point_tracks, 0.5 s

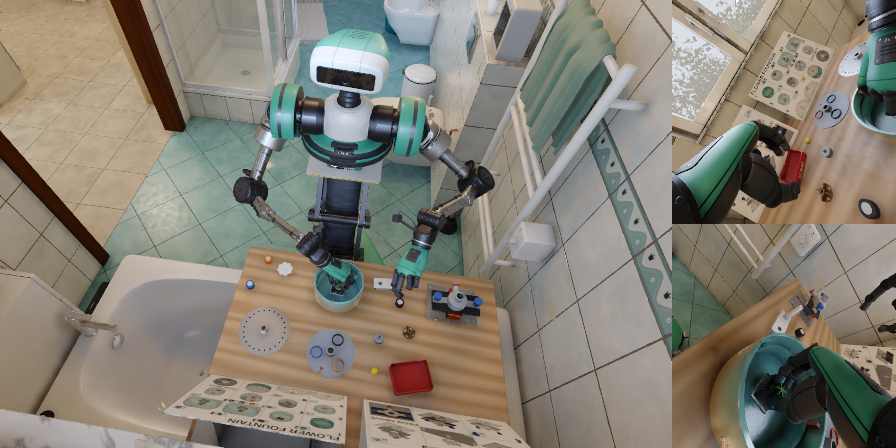R 10 208 1296, -4 75 65, 100 8 -2, 16, tips 15 30 125, 24 61 126, 6 61 126, -10 42 56, -22 42 51. L 205 189 1129, 5 82 56, 63 -46 62, 46, tips 15 -16 124, 23 -77 126, 6 -77 126, -10 -40 66, -21 -39 60. Base. Camera 1220, 3 -59 -81
0: (339.8, 259.2, 1.218)
1: (332.9, 282.7, 1.297)
2: (343.1, 283.5, 1.296)
3: (0.015, 0.030, 0.125)
4: (0.024, 0.061, 0.126)
5: (0.006, 0.061, 0.126)
6: (-0.010, 0.042, 0.056)
7: (-0.022, 0.042, 0.051)
10: (405.4, 254.7, 1.062)
11: (408.6, 279.5, 1.150)
12: (397.3, 291.9, 1.109)
13: (0.015, -0.016, 0.124)
14: (0.023, -0.077, 0.126)
15: (0.006, -0.077, 0.126)
16: (-0.010, -0.040, 0.066)
17: (-0.021, -0.039, 0.060)
base: (0.000, 0.000, 0.000)

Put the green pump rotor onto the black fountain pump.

0: (339.8, 259.1, 1.218)
1: (330.8, 282.5, 1.297)
2: (345.1, 283.7, 1.295)
3: (0.015, 0.022, 0.125)
4: (0.024, 0.070, 0.126)
5: (0.006, 0.071, 0.126)
6: (-0.010, 0.042, 0.059)
7: (-0.021, 0.041, 0.052)
16: (-0.010, -0.040, 0.065)
